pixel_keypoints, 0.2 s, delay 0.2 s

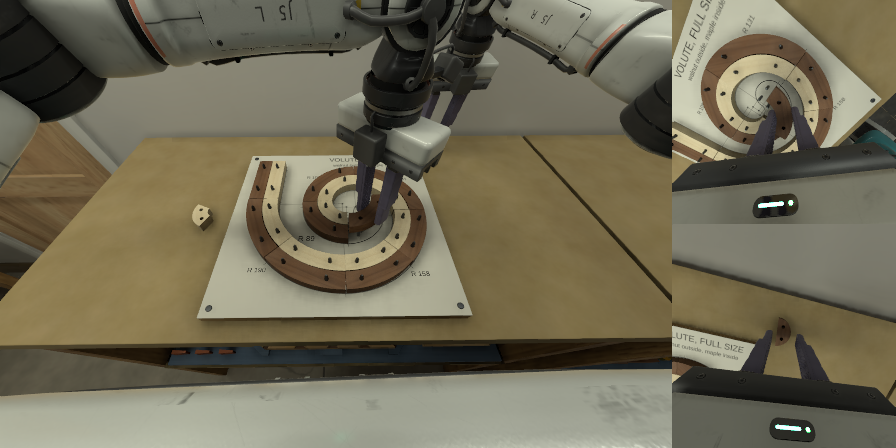R 234 -223 559, -1 52 86, 99 -9 7, 43. L 62 -24 385, 0 60 80, 71 56 -43, 29. Base. Head -2 53. Camera 366, 0 -60 -80

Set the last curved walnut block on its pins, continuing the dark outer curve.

R614290500 L545401539542494537526477523 B500500500
